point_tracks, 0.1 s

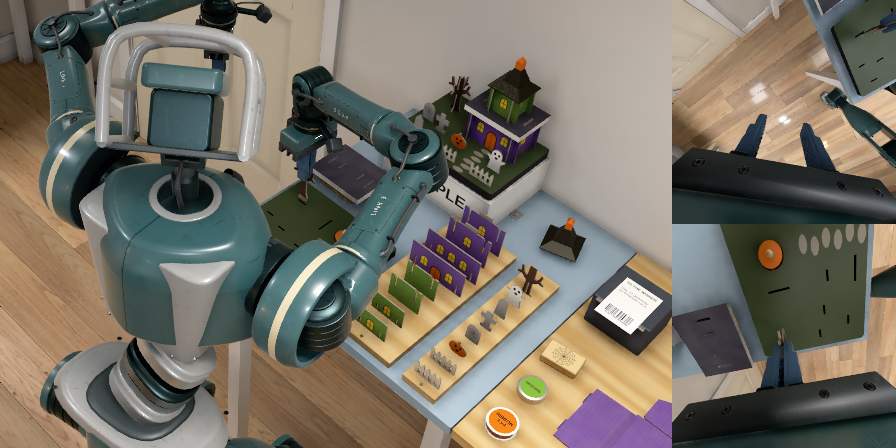R -60 -100 1830, -9 70 70, -69 47 -56, 3. L -229 -294 1845, -9 71 70, -1 71 -71, 48. Base. Camera 1320, 9 -70 -71
0: (308.7, 123.5, 1.746)
1: (308.2, 169.0, 1.836)
2: (300.0, 174.1, 1.824)
10: (218.2, 20.7, 1.761)
11: (216.5, 83.5, 1.821)
12: (219.8, 63.1, 1.869)
base: (0.000, 0.000, 0.000)

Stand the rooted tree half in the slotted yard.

0: (307.6, 124.3, 1.748)
1: (306.7, 169.8, 1.838)
2: (299.4, 174.3, 1.827)
10: (218.3, 20.7, 1.761)
11: (216.6, 83.6, 1.821)
12: (219.9, 63.1, 1.869)
